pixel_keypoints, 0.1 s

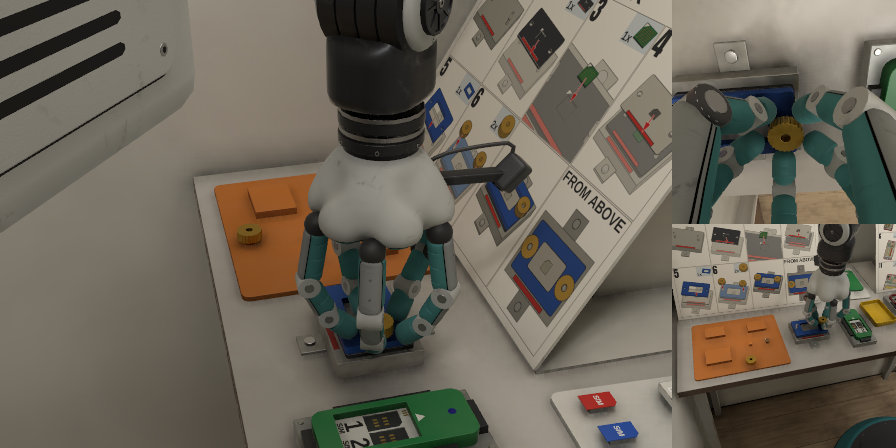R 33 73 639, 1 87 50, -70 36 -61, 29, tips 0 -22 146, 22 -7 147, 13 18 146, -14 19 146, -22 -7 146. Camera 427, -1 -87 -50

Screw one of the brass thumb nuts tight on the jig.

R543434500559621497521656503t500503500i495502500m499497500r502496500l503501500
